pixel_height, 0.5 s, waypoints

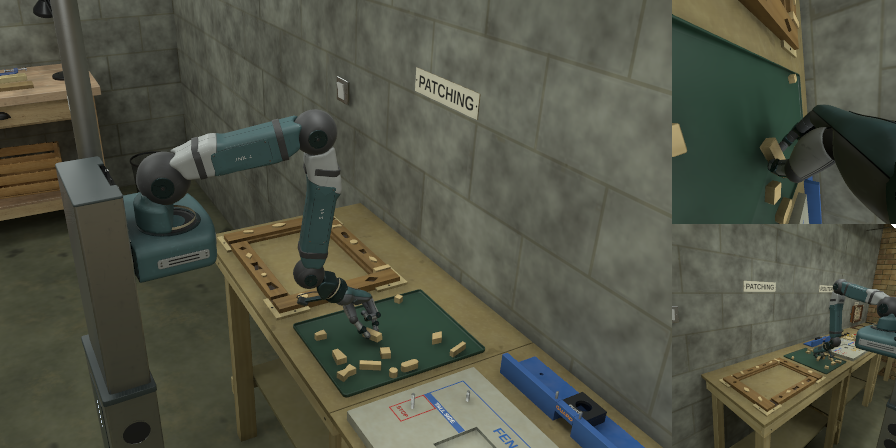R 93 1038 1431, 43 82 -39, 67 0 74, 8, tips 15 30 124, 15 62 125, 7 44 69. Base. Camera 1073, 0 46 89, 100 0 0

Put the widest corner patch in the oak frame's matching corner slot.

R370327044500500500492t501504499i501496499m500500500 B500500500
